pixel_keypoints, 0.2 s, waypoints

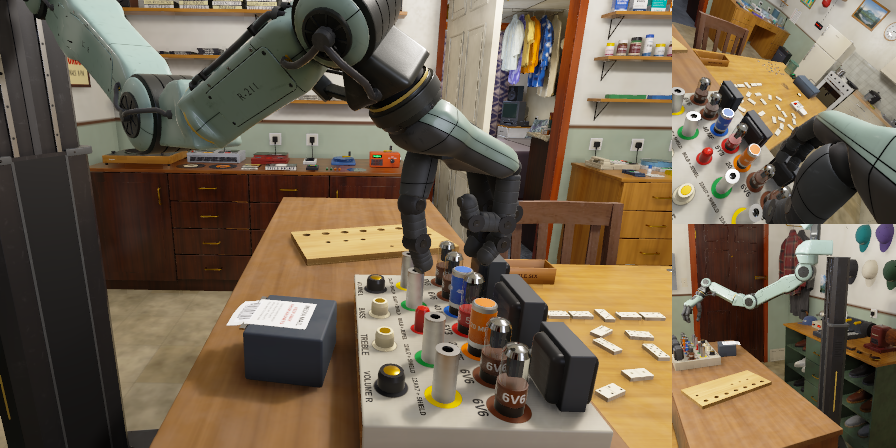R 125 28 482, 4 95 30, 93 -14 33, 51, tips 19 21 149, 31 91 150, 8 92 150, -13 49 80. Base. Camera 388, 1 -96 -29

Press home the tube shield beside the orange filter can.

R628351424591542423651522439t500498500i500501500m500500500r500500500 B500500500
